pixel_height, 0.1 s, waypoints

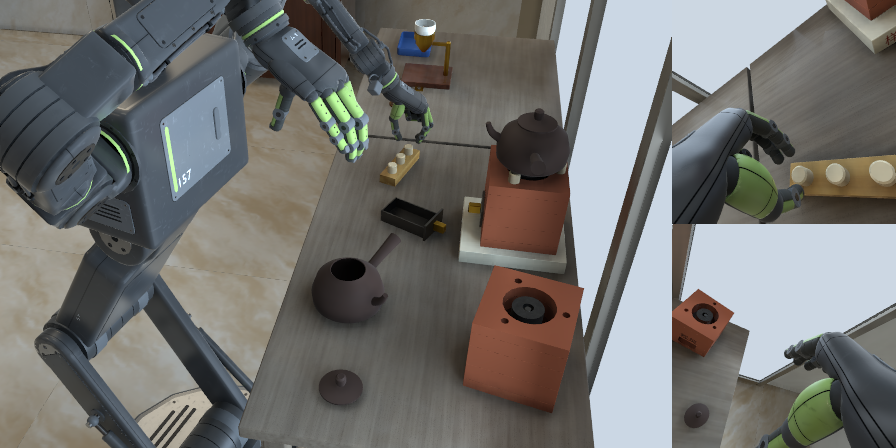R -26 480 802, 0 100 0, 90 0 -44, 96, tips 15 -12 123, 21 106 124, 4 106 125, -13 107 122, -28 104 102. L 169 915 1511, -1 100 0, -100 -1 5, 30, tips 15 -24 124, 24 -69 125, 6 -69 125, -10 -40 66, -21 -39 59. Base. Camera 984, 0 62 79, 100 0 0

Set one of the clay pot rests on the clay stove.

R317132504 L408142050500502500500t500499500i500500500m500500499r500500500l500500500 B500500500
